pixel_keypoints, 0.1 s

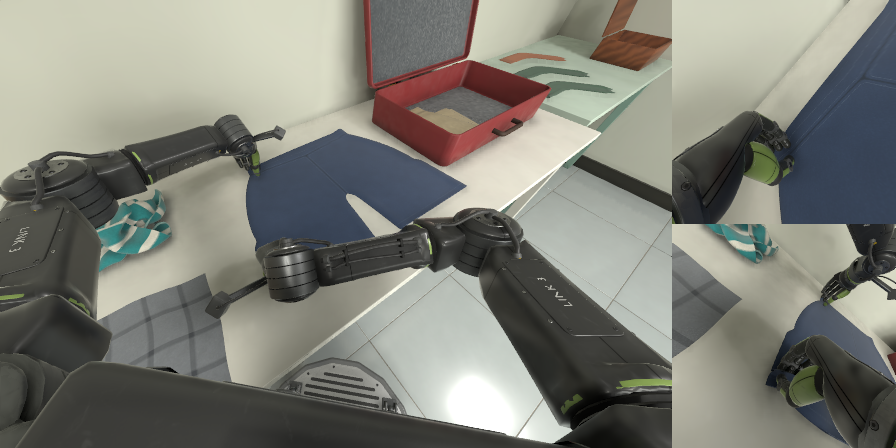R -127 121 522, -1 62 78, -51 -68 53, 4, tips 17 45 118, 21 62 123, 4 65 123, -13 66 122, -28 68 109. L -248 -167 748, -1 59 80, 30 77 -56, 14, tips 16 -36 122, 21 -63 124, 4 -67 124, -13 -69 122, -27 -71 109. Base. Head 9 52. Camera 498, 0 -62 -78

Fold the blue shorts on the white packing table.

R429537507445593495437569515t499483506i500505502m500502502r500502500l500502500 L409372503422430495420414509t499512503i500490502m500497502r500500500l500500500 B500500500
